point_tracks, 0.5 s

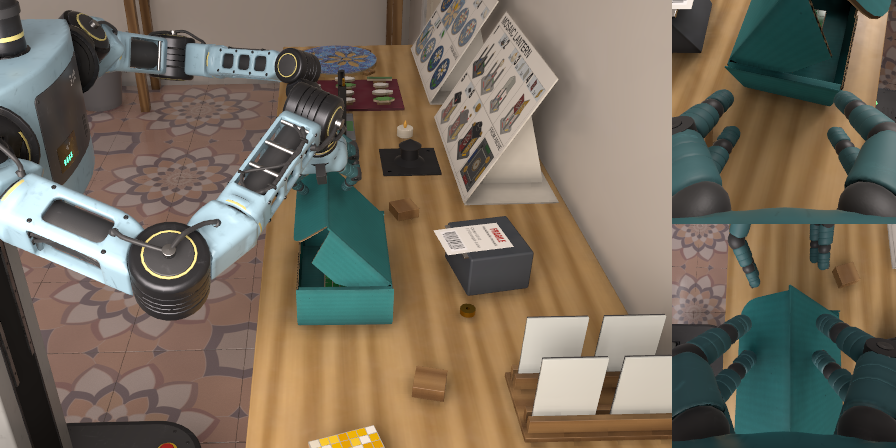R -20 -78 1228, 5 34 94, 100 -9 -2, 53, tips 18 -35 131, 19 35 131, -19 35 131, -19 -35 131. L -13 -84 1370, 26 95 -15, -96 24 -16, 84, tips 18 50 131, 19 -50 131, -19 -50 131, -19 50 131. Base. Camera 766, -1 -85 -53
0: (317.7, 143.7, 1.115)
1: (301.1, 177.8, 1.229)
2: (345.2, 173.8, 1.227)
3: (0.018, -0.035, 0.131)
4: (0.019, 0.035, 0.131)
5: (-0.019, 0.035, 0.131)
6: (-0.019, -0.035, 0.131)
10: (310.8, 116.8, 1.388)
11: (300.5, 184.1, 1.362)
12: (354.5, 171.2, 1.379)
13: (0.018, 0.050, 0.131)
14: (0.019, -0.050, 0.131)
15: (-0.019, -0.050, 0.131)
16: (-0.019, 0.050, 0.131)
base: (0.000, 0.000, 0.000)

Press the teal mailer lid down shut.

0: (317.9, 144.5, 1.116)
1: (301.4, 178.3, 1.229)
2: (345.7, 174.2, 1.228)
6: (-0.019, -0.033, 0.131)
10: (339.0, 133.9, 1.363)
11: (311.5, 199.7, 1.359)
12: (368.3, 199.0, 1.359)
